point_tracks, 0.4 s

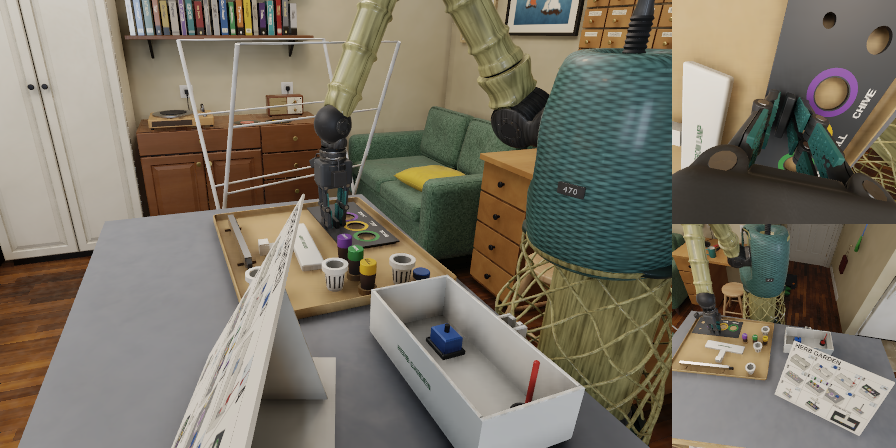R -6 -17 1126, 0 92 39, 94 -14 32, 22. Base. Camera 1317, 0 -92 -39
0: (332.2, 169.7, 1.079)
1: (324.5, 217.4, 1.119)
2: (340.4, 215.1, 1.133)
base: (0.000, 0.000, 0.000)

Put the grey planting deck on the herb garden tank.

0: (332.2, 169.3, 1.079)
1: (328.6, 216.5, 1.123)
2: (336.2, 215.4, 1.130)
